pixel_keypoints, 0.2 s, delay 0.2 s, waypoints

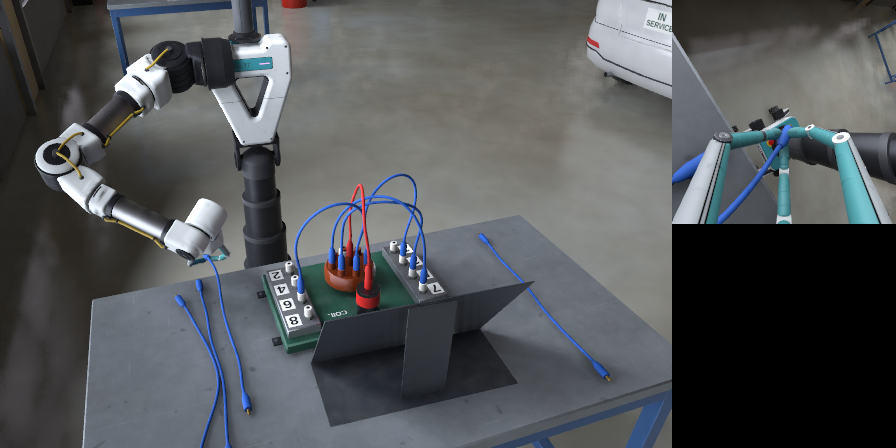R -363 93 1540, -22 36 91, 66 -63 41, 12, tips 0 -11 198, 11 7 199, -11 7 199. Base. Camera 935, -1 -84 -54

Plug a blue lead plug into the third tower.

R371527500366555499376541501t500519493i474483487m529482485 B500499500
